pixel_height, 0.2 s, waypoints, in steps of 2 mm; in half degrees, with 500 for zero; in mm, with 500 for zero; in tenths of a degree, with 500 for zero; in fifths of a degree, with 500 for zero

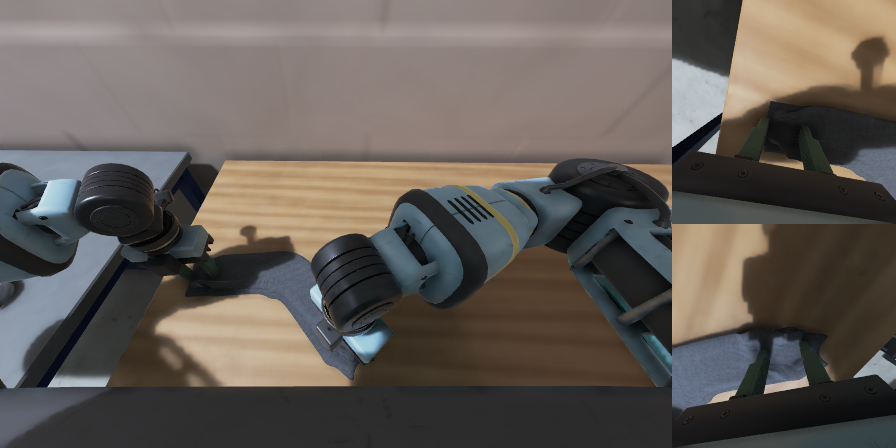R 16 414 92, -1 100 0, 66 1 -75, 42. L -274 413 205, 1 100 1, 100 -1 10, 42. Base. Head 0 52. Camera 1250, 0 78 62, 100 0 0

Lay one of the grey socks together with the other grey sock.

R346332419500500500501 L198270419500500500500 B500500500
